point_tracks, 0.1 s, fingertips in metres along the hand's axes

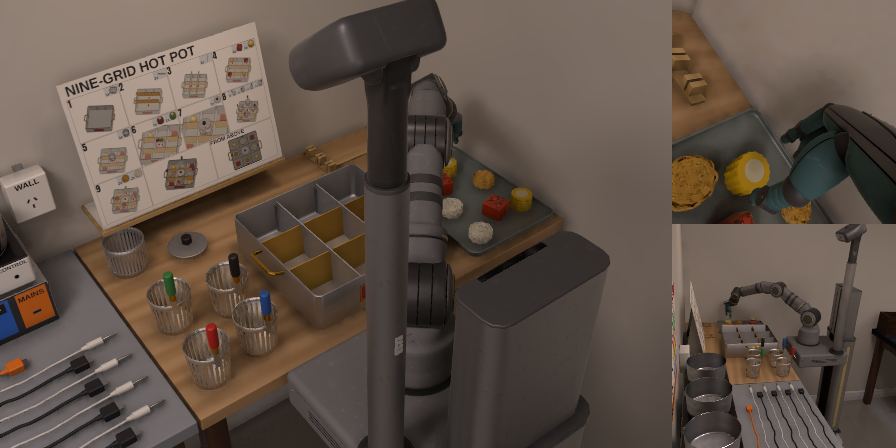R 249 -176 1852, 3 78 63, 64 -50 59, 40, tips 12 4 104, 13 75 107, 5 37 62. Base. Camera 1109, -3 -78 -62
0: (449.2, 97.5, 1.777)
1: (438.9, 150.3, 1.835)
2: (453.7, 138.5, 1.870)
3 thumb: (0.012, 0.004, 0.104)
4 index: (0.013, 0.075, 0.107)
5 middle: (0.005, 0.037, 0.062)
base: (0.000, 0.000, 0.000)

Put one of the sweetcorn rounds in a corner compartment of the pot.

0: (449.2, 99.2, 1.780)
1: (438.9, 151.9, 1.837)
2: (453.8, 140.1, 1.872)
4 index: (0.012, 0.079, 0.106)
